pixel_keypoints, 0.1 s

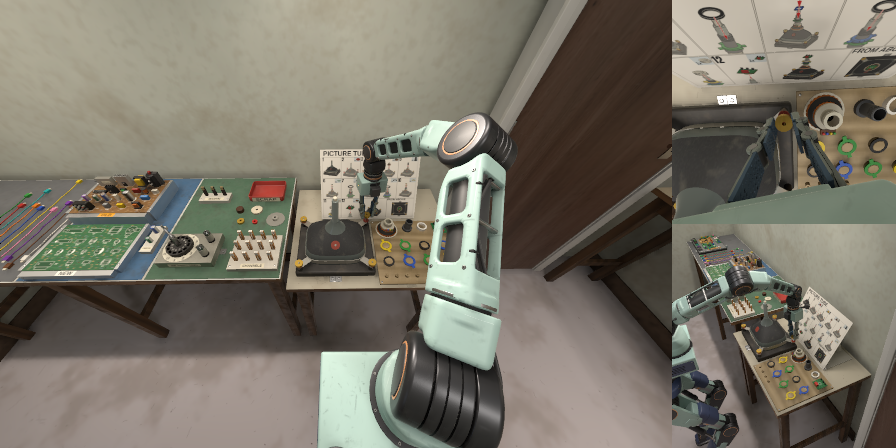R 126 -46 908, 0 66 75, 97 -17 15, 27. Base. Camera 752, 0 -66 -75

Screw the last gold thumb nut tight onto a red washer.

R533450506525484507533482505 B500500500
